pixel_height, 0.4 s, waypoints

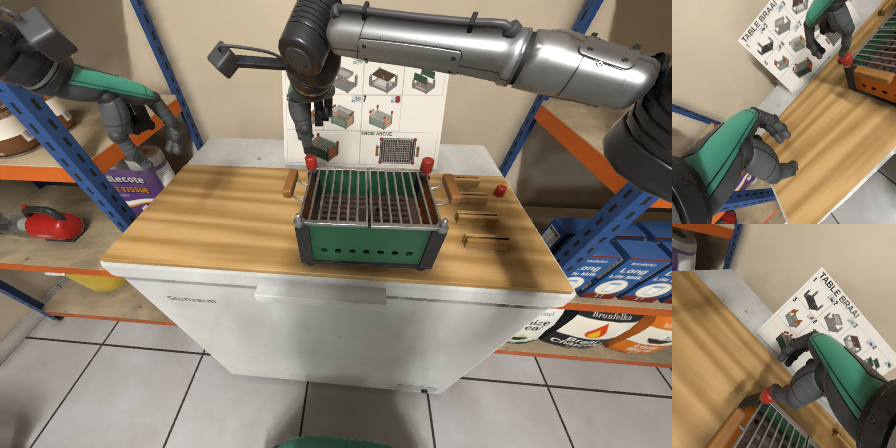R -60 235 449, 0 100 9, -17 -9 98, 37, tips 15 22 124, 23 74 126, 7 74 126, -10 41 66, -21 39 59. L -285 207 363, 0 100 -1, -35 -1 -94, 36, tips 15 -21 125, 24 -72 125, 6 -73 126, -10 -40 66, -22 -39 60. Base. Head 5 36. Camera 401, -1 72 70, 100 2 0

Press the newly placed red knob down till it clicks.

R307149147500500499507t499492501i500500500m500500500r500500500l500500499 L159152193500500500499t500500500i500500500m500500500r500500499l500500500 B500500500
